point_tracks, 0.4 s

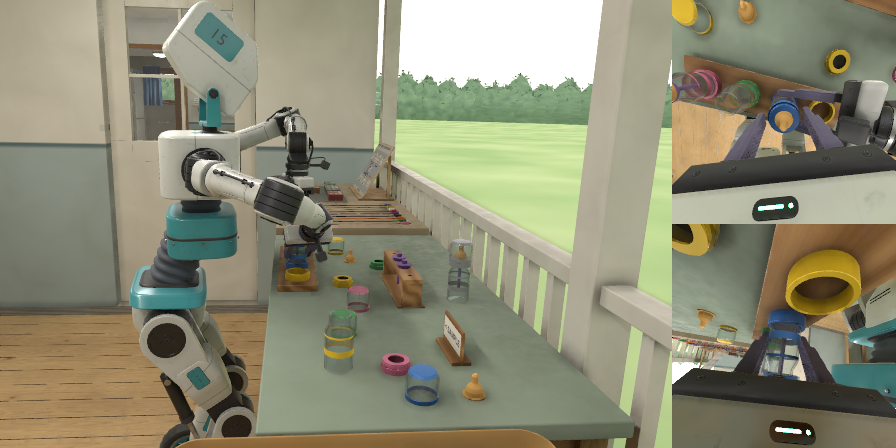R -116 85 1595, -27 39 88, -95 5 -31, 55. L -115 21 1581, -2 98 22, 46 20 -87, 70. Base. Camera 493, 2 -98 -21
0: (305.1, 236.9, 1.489)
1: (308.3, 250.8, 1.606)
2: (284.0, 252.4, 1.583)
10: (296.4, 190.0, 1.555)
11: (302.3, 233.4, 1.542)
12: (290.3, 227.0, 1.619)
base: (0.000, 0.000, 0.000)

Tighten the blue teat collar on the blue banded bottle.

0: (305.1, 236.9, 1.489)
1: (306.7, 250.8, 1.605)
2: (285.6, 252.2, 1.585)
10: (296.4, 190.0, 1.555)
11: (300.6, 232.6, 1.552)
12: (291.8, 227.8, 1.610)
